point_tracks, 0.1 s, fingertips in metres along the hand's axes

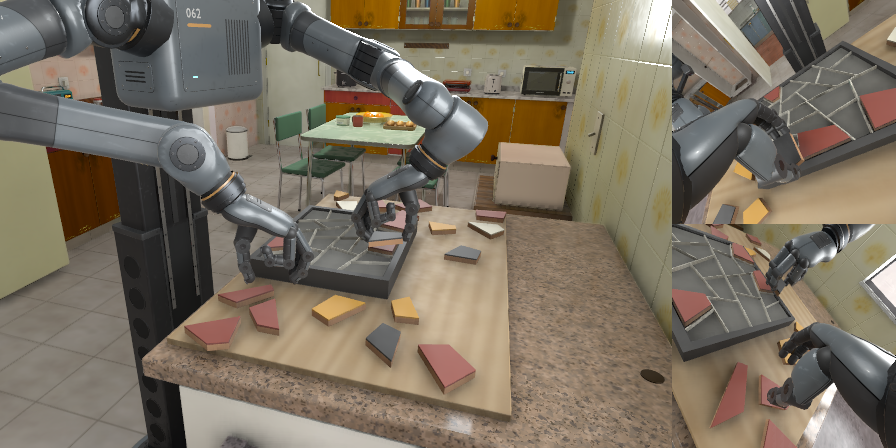R -99 74 731, -1 93 36, 99 -5 16, 51, tips 17 14 124, 27 81 125, 6 80 125, -13 40 67. L 91 15 853, 0 93 38, 99 6 -16, 49, tips 17 -13 124, 26 -78 125, 6 -80 125, -13 -42 57. Base. Camera 414, 2 -93 -36
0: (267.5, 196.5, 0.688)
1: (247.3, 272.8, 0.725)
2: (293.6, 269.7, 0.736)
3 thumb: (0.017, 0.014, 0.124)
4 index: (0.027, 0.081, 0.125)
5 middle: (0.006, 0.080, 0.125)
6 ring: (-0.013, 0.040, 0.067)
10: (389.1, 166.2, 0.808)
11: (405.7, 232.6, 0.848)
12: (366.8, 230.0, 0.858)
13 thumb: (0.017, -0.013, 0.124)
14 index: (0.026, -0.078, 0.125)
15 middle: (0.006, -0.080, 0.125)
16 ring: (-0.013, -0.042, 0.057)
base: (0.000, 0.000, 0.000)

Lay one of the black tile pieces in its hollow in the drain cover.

0: (259.9, 212.9, 0.676)
1: (240.5, 289.9, 0.713)
2: (287.7, 285.0, 0.727)
3 thumb: (0.017, 0.013, 0.124)
5 middle: (0.006, 0.081, 0.125)
6 ring: (-0.013, 0.040, 0.066)
10: (380.7, 170.2, 0.806)
11: (393.3, 237.5, 0.842)
12: (363.7, 233.2, 0.860)
13 thumb: (0.017, -0.026, 0.122)
14 index: (0.025, -0.072, 0.124)
15 middle: (0.006, -0.073, 0.123)
16 ring: (-0.013, -0.041, 0.058)
